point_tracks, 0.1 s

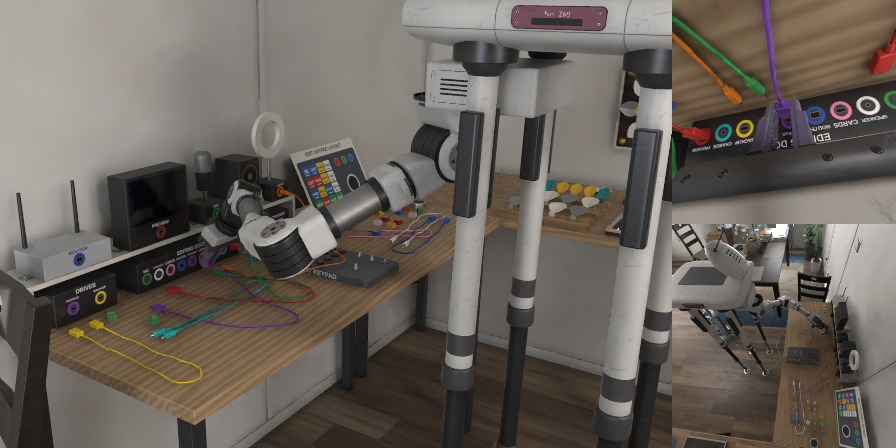R -314 89 1767, -47 68 56, -56 25 -79, 16. Base. Camera 665, 1 -95 -30
0: (226.1, 226.2, 1.700)
1: (212.1, 257.3, 1.781)
2: (201.8, 261.5, 1.753)
base: (0.000, 0.000, 0.000)

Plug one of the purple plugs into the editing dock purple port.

0: (221.2, 225.9, 1.708)
1: (205.2, 257.8, 1.783)
2: (199.4, 260.2, 1.767)
